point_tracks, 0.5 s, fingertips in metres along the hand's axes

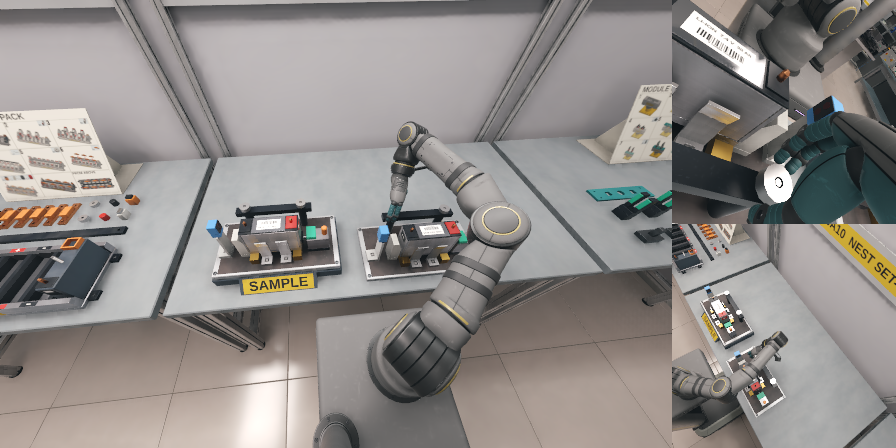R 174 -34 677, -2 62 79, -35 73 -58, 40, tips 13 13 104, 18 65 105, 3 65 106. Base. Head -6 53. Camera 633, 0 -61 -80
0: (402.9, 181.4, 0.583)
1: (394.5, 204.9, 0.694)
2: (390.5, 218.9, 0.659)
3 thumb: (0.013, 0.013, 0.104)
4 index: (0.018, 0.065, 0.105)
5 middle: (0.003, 0.065, 0.106)
base: (0.000, 0.000, 0.000)
head: (-0.099, 0.920)

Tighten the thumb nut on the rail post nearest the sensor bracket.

0: (402.9, 181.2, 0.582)
1: (394.0, 206.4, 0.690)
2: (391.0, 216.9, 0.663)
3 thumb: (0.013, 0.019, 0.104)
4 index: (0.018, 0.057, 0.105)
5 middle: (0.003, 0.057, 0.105)
